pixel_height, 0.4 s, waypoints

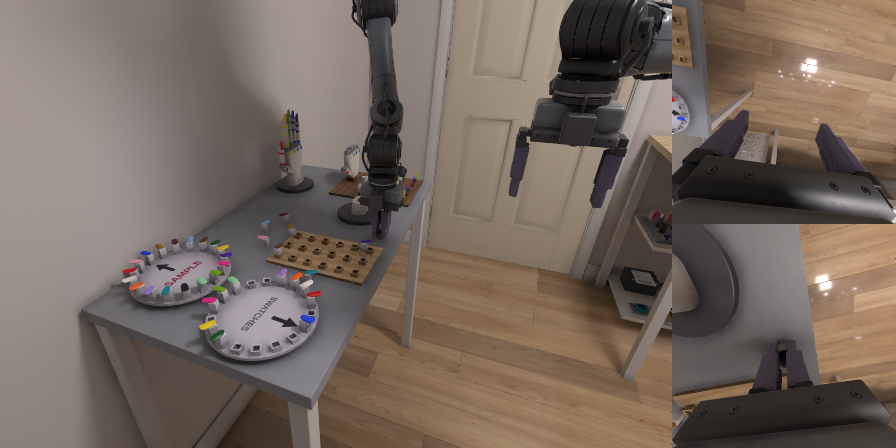R 103 452 807, 0 100 0, 90 0 -44, 13. L 308 212 488, 0 100 0, 92 0 -40, 94. Base. Camera 477, -1 47 88, 100 2 0

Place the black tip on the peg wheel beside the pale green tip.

R378216066500505500487 L554190264 B500500500
